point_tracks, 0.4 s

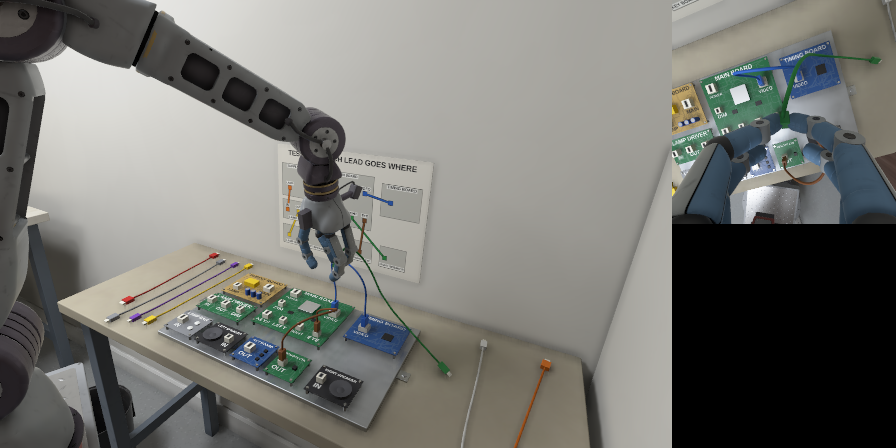R -12 75 725, 8 85 52, 70 32 -63, 2, tips 18 -8 145, 18 11 145, -18 28 147, -18 -27 147. Base. Camera 531, 3 -94 -35
0: (322.7, 207.6, 0.662)
1: (324.9, 259.9, 0.732)
2: (333.0, 264.4, 0.718)
3: (0.018, -0.008, 0.145)
4: (0.018, 0.011, 0.145)
5: (-0.018, 0.028, 0.147)
6: (-0.018, -0.027, 0.147)
base: (0.000, 0.000, 0.000)

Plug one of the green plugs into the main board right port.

0: (295.1, 249.9, 0.682)
1: (303.1, 282.0, 0.778)
2: (311.0, 286.0, 0.770)
3: (0.018, 0.026, 0.121)
4: (0.018, -0.035, 0.108)
6: (-0.018, -0.028, 0.147)
